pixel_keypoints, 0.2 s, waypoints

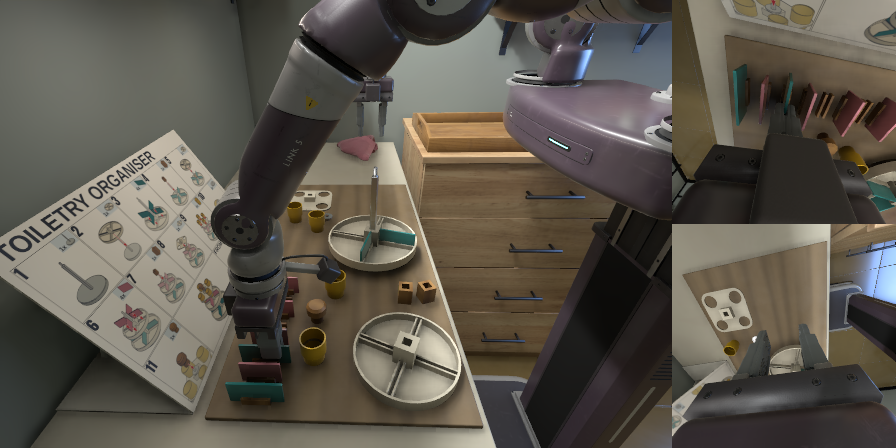R 87 -234 835, 2 85 52, 100 0 -5, 42. L -93 179 486, 2 85 52, 4 -52 85, 3. Base. Camera 449, -2 -85 -52

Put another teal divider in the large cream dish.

R535282500521360500546359501 L425588499437672496434689504 B501501500
